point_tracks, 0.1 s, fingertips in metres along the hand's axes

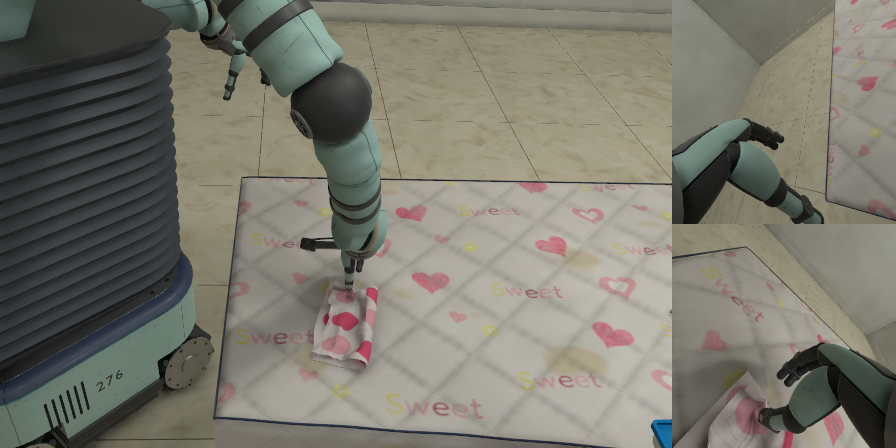R 28 90 1183, -7 82 57, 18 -55 81, 39, tips 13 13 104, 18 64 105, 3 65 105. L -168 -259 1273, -5 80 60, -67 41 -62, 81, tips 13 10 103, 18 -89 104, 3 -89 105. Camera 812, 5 -80 -60
0: (356.4, 218.1, 1.115)
1: (348.0, 284.3, 1.159)
2: (353.4, 263.9, 1.207)
3 thumb: (0.013, 0.013, 0.104)
4 index: (0.018, 0.064, 0.105)
5 middle: (0.003, 0.065, 0.105)
10: (244.7, 24.8, 1.201)
11: (226.1, 94.4, 1.242)
12: (265.9, 79.1, 1.304)
13 thumb: (0.013, 0.010, 0.103)
14 index: (0.018, -0.089, 0.104)
15 middle: (0.003, -0.089, 0.105)

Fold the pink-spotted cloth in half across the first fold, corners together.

0: (355.7, 223.4, 1.121)
1: (347.4, 289.2, 1.166)
2: (352.9, 268.5, 1.214)
10: (244.7, 24.8, 1.201)
11: (226.1, 94.3, 1.242)
12: (265.9, 79.1, 1.304)
